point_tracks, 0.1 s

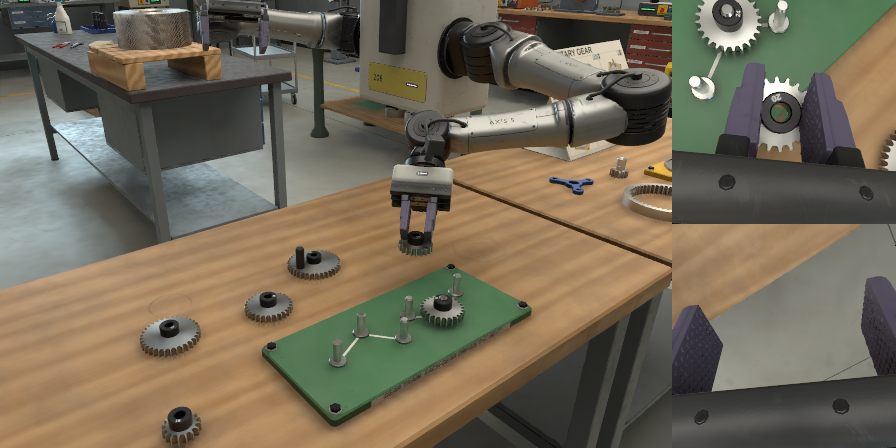R -188 -336 1032, 4 100 -3, -96 3 -27, 94. L 126 9 868, -18 88 -43, -97 -9 22, 26. Base. Camera 493, -1 -90 -43
0: (231.7, -21.5, 1.035)
1: (264.4, 44.0, 1.047)
2: (202.4, 40.3, 1.016)
10: (424.0, 164.3, 0.920)
11: (400.7, 227.2, 0.873)
12: (430.3, 230.0, 0.863)
base: (0.000, 0.000, 0.000)

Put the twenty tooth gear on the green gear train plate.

0: (231.7, -21.5, 1.035)
1: (264.3, 43.9, 1.047)
2: (202.3, 40.3, 1.016)
10: (418.4, 175.4, 0.870)
11: (386.9, 240.7, 0.830)
12: (409.1, 244.8, 0.817)
